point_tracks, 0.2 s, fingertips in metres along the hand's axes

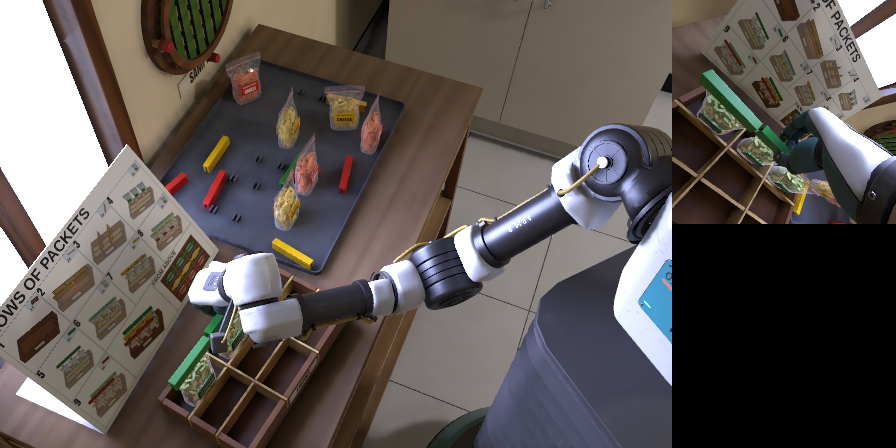R -192 153 1235, 15 45 88, -92 -26 29, 8, tips 16 38 125, 21 62 124, 4 59 122, -10 40 66, -21 39 59. Base. Camera 2044, 0 -58 -82
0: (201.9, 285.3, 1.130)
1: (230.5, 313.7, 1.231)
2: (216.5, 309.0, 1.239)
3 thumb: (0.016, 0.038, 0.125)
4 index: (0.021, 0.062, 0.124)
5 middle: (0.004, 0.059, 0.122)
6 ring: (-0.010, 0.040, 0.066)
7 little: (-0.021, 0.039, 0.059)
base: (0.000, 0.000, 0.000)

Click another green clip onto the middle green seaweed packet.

0: (205.1, 288.7, 1.141)
1: (231.8, 316.2, 1.243)
2: (221.8, 312.9, 1.249)
3 thumb: (0.018, 0.063, 0.114)
4 index: (0.021, 0.051, 0.121)
5 middle: (0.004, 0.049, 0.117)
